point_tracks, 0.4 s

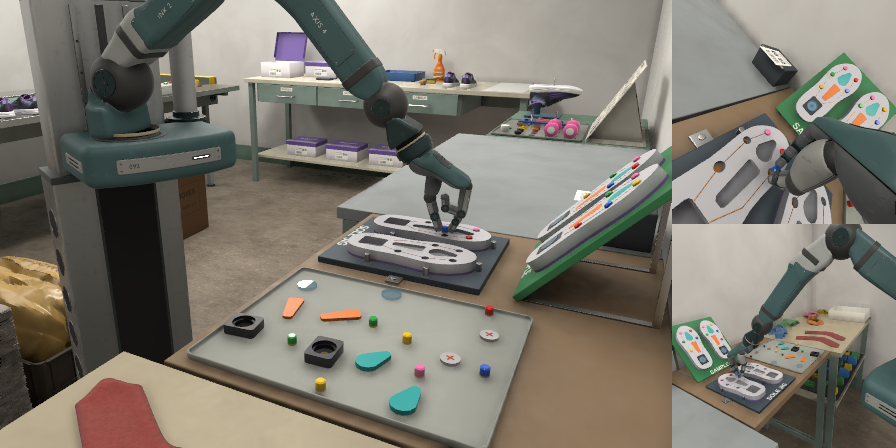R 196 1 992, -1 94 34, 96 10 -26, 0, tips 15 35 125, 16 58 126, 6 44 67. Camera 388, 0 -94 -34
0: (449.8, 157.7, 0.951)
1: (438.8, 223.0, 0.995)
2: (450.4, 224.2, 0.989)
3: (0.015, 0.035, 0.125)
4: (0.016, 0.058, 0.126)
5: (0.006, 0.044, 0.067)

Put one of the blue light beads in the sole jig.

0: (449.5, 161.6, 0.954)
1: (438.8, 226.6, 0.997)
2: (450.1, 227.7, 0.992)
3: (0.016, 0.043, 0.123)
4: (0.017, 0.051, 0.124)
5: (0.006, 0.044, 0.066)
